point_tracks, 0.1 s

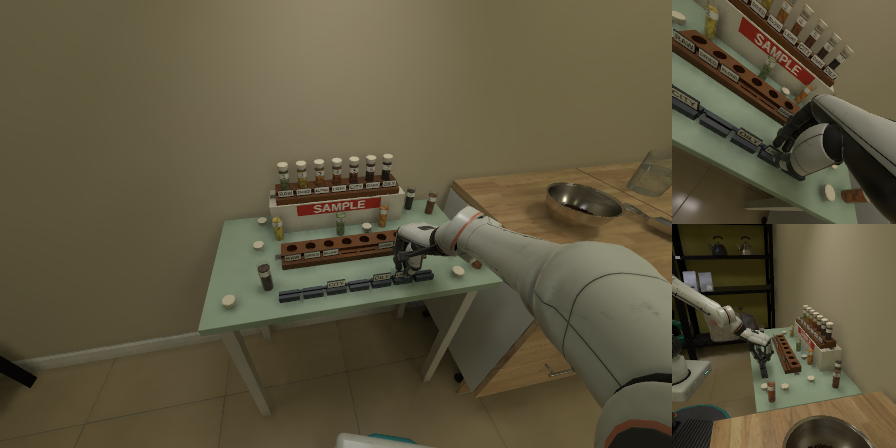R 196 125 741, -1 74 67, -18 -66 73, 7, tips 21 52 177, 33 79 179, 9 80 178, -14 57 94, -31 56 85. Base. Head 7 38. Camera 614, 0 -78 -62
0: (413.0, 237.1, 0.661)
1: (405.7, 270.7, 0.731)
2: (402.2, 263.3, 0.751)
3: (0.021, 0.052, 0.177)
4: (0.033, 0.079, 0.179)
5: (0.009, 0.080, 0.178)
6: (-0.014, 0.057, 0.094)
7: (-0.031, 0.056, 0.085)
base: (0.000, 0.000, 0.000)
head: (0.131, 0.669)

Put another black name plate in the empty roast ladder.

0: (412.4, 238.7, 0.664)
1: (404.7, 271.0, 0.737)
2: (402.1, 265.4, 0.752)
3: (0.021, 0.057, 0.177)
4: (0.033, 0.073, 0.179)
5: (0.009, 0.074, 0.178)
7: (-0.030, 0.056, 0.084)
